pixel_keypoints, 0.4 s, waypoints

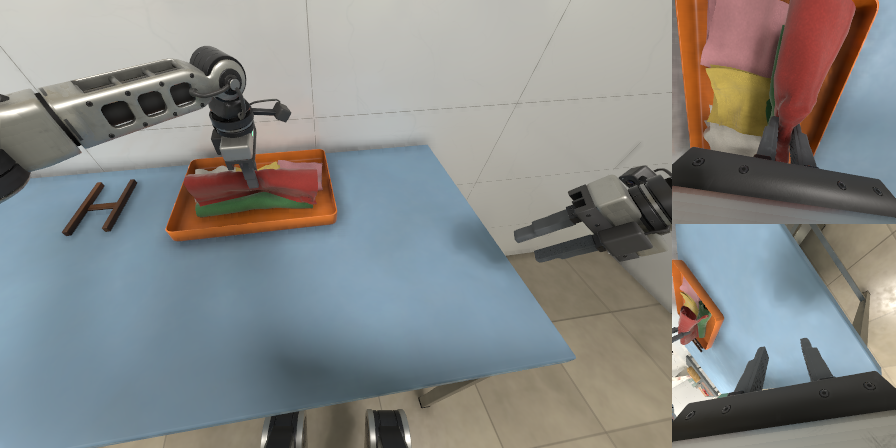R 314 33 409, -54 40 75, 77 58 24, 46. L -176 -97 550, -1 59 80, 15 80 -59, 16. Base. Head 0 49. Camera 442, 0 -66 -75

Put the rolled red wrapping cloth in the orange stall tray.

L402376511417457507418442502 B500500500 E500500
